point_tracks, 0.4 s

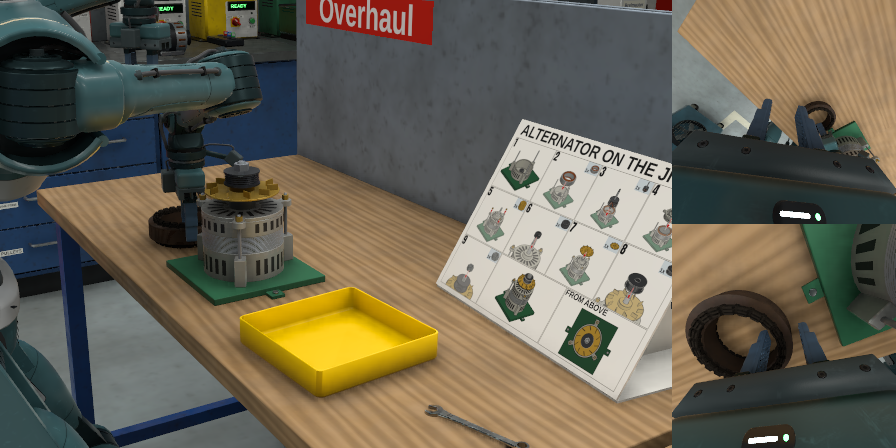R -265 11 1607, -1 95 31, 29 30 -91, 40. L -383 -276 1761, -1 95 31, 94 12 -33, 34. Base. Camera 547, 1 -95 -31
0: (185.9, 164.9, 1.570)
1: (186.6, 224.4, 1.634)
2: (191.2, 234.4, 1.579)
10: (138.5, 22.4, 1.725)
11: (153.7, 85.1, 1.753)
12: (130.3, 83.3, 1.770)
base: (0.000, 0.000, 0.000)

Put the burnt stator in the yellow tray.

0: (186.0, 171.1, 1.573)
1: (186.7, 230.1, 1.638)
2: (191.3, 240.5, 1.583)
